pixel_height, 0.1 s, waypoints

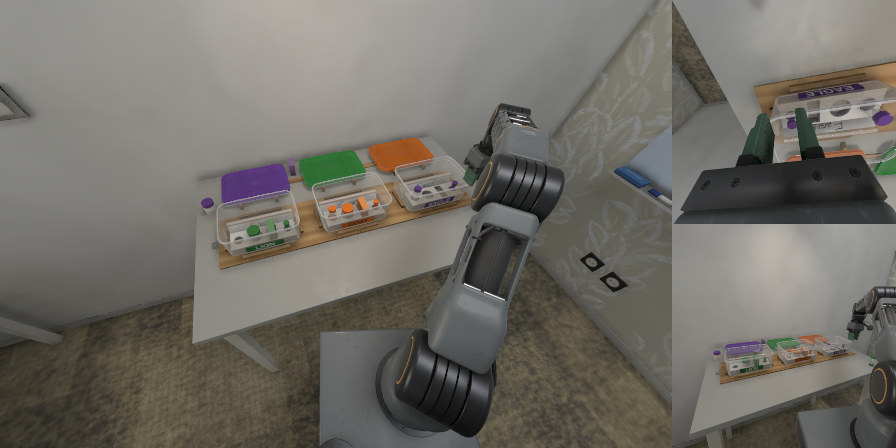R 426 519 582, 0 100 0, -95 0 -30, 29. Base. Head -2 52. Camera 642, 0 79 61, 100 0 0

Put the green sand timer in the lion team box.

R496205101500501500511 B500500499 E499500
